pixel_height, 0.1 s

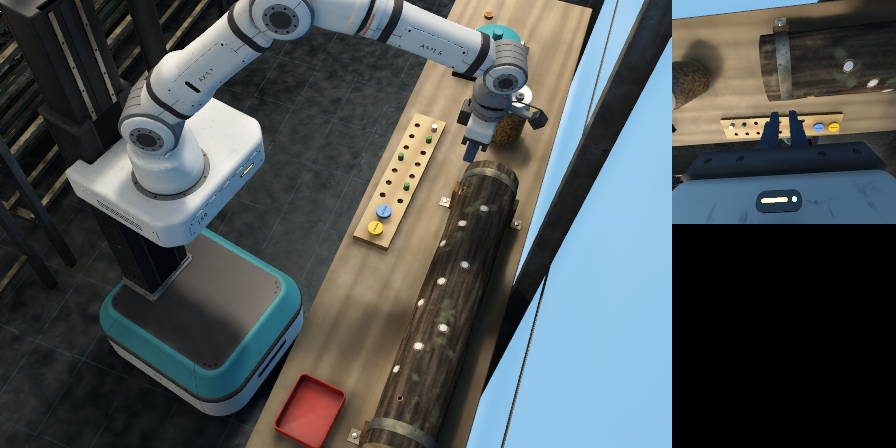R 264 991 838, -8 100 3, -37 0 -93, 14. Base. Camera 1161, 0 83 56, 100 0 0

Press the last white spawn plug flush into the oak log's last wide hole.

R461133162499500498512 B500500500
